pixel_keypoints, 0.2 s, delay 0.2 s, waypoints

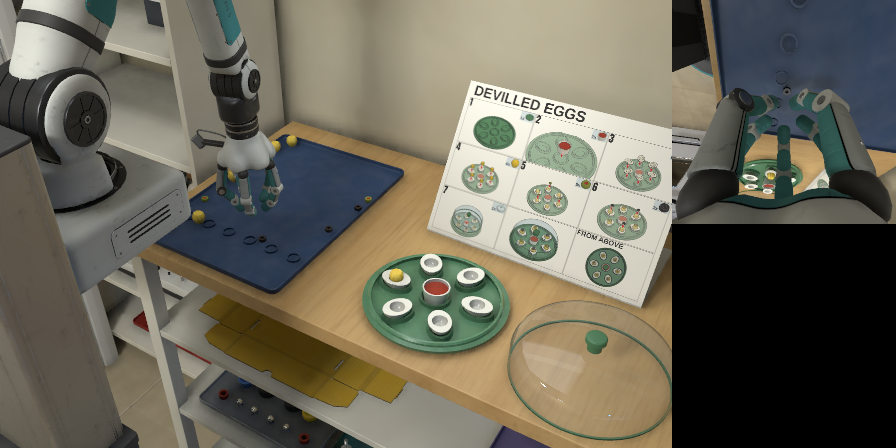R -157 -42 1383, 6 82 57, 97 -19 17, 32, tips 0 -24 147, 22 -7 146, 14 20 146, -14 19 147, -23 -7 147. Base. Camera 867, -4 -81 -58

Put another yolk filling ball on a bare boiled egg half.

R382373518379461516409450516t500500500i501499500m500500500r500500500l500500500 B500500500
